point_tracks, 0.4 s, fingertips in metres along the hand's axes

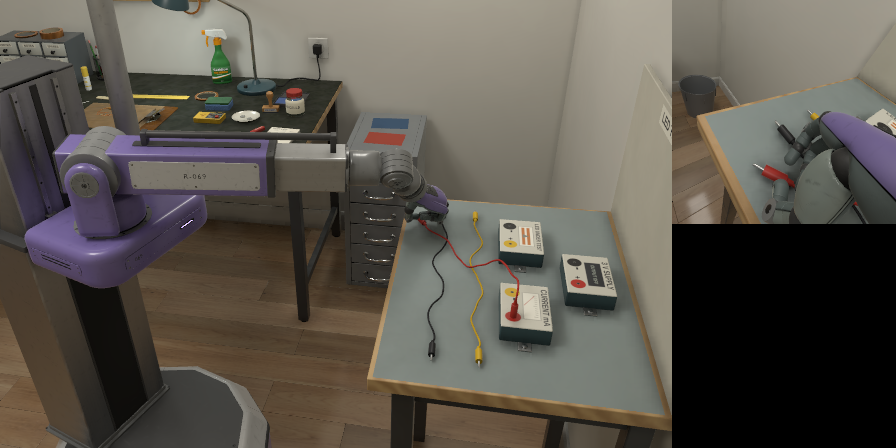R 202 -11 1490, -11 66 74, 94 -17 29, 5, tips 18 31 104, 18 65 104, 6 36 87, -8 31 79, -18 32 70. Base. Camera 800, -3 -85 -53
0: (432.3, 182.2, 1.401)
1: (416.2, 219.4, 1.486)
2: (425.7, 217.6, 1.494)
3 thumb: (0.018, 0.031, 0.104)
4 index: (0.018, 0.065, 0.104)
5 middle: (0.006, 0.036, 0.087)
6 ring: (-0.008, 0.031, 0.079)
7 little: (-0.018, 0.032, 0.070)
base: (0.000, 0.000, 0.000)

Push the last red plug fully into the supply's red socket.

0: (432.9, 189.0, 1.411)
1: (417.0, 225.6, 1.496)
2: (426.4, 223.7, 1.503)
3 thumb: (0.018, 0.030, 0.104)
4 index: (0.018, 0.064, 0.104)
6 ring: (-0.009, 0.031, 0.078)
7 little: (-0.017, 0.032, 0.070)
